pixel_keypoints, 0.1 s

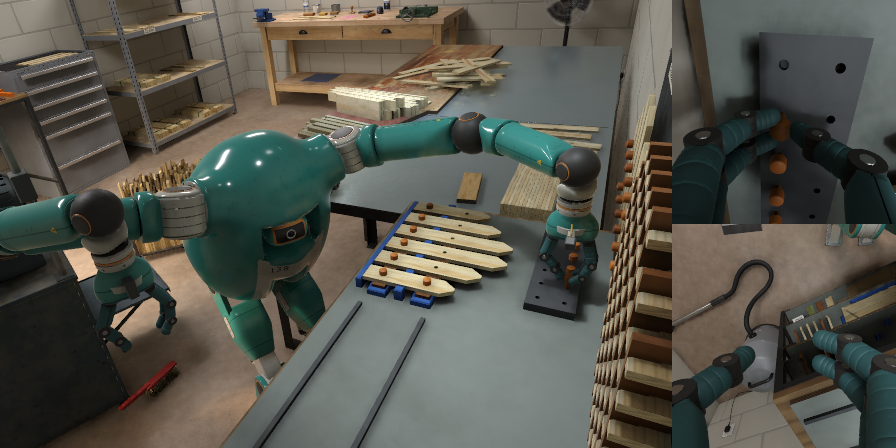R -326 186 830, 9 86 50, 76 -38 52, 48, tips 0 -33 145, 12 32 147, -12 32 146. L 466 101 983, 14 87 48, -87 -11 47, 7, tips 0 12 145, 12 -11 146, -12 -12 146. Base. Camera 691, -9 -86 -50

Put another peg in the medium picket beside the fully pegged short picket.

R287576500290675502327647499t500500500i500499500m500500500 L725478494714556493725558496t500489495i500509496m500509497 B500500500
